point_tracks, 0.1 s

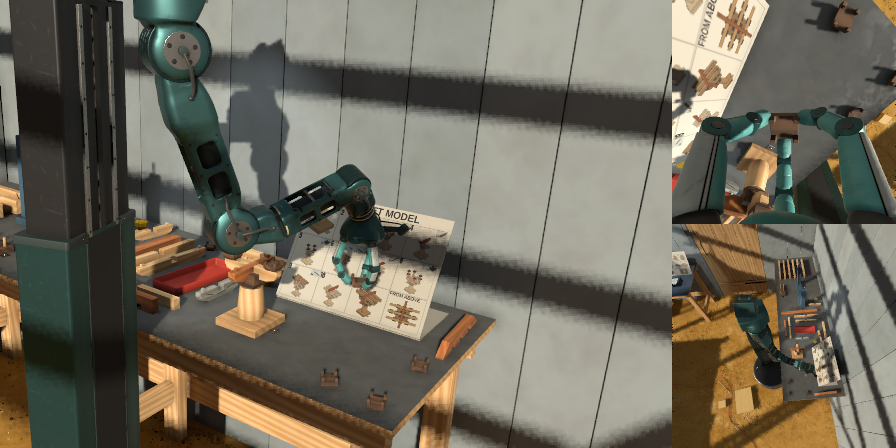R 52 123 1454, -6 96 28, -47 22 -85, 35, tips 0 -27 152, 23 13 152, -21 12 152. Base. Camera 696, 7 -96 -29
0: (361.8, 226.7, 1.420)
1: (363.4, 273.9, 1.477)
2: (352.6, 281.1, 1.430)
3: (0.000, -0.027, 0.152)
4: (0.023, 0.013, 0.152)
5: (-0.021, 0.012, 0.152)
base: (0.000, 0.000, 0.000)

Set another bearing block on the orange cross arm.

0: (346.3, 210.1, 1.430)
1: (345.2, 258.0, 1.483)
2: (340.0, 263.5, 1.447)
3: (0.000, -0.021, 0.150)
4: (0.018, 0.007, 0.150)
5: (-0.020, 0.011, 0.151)
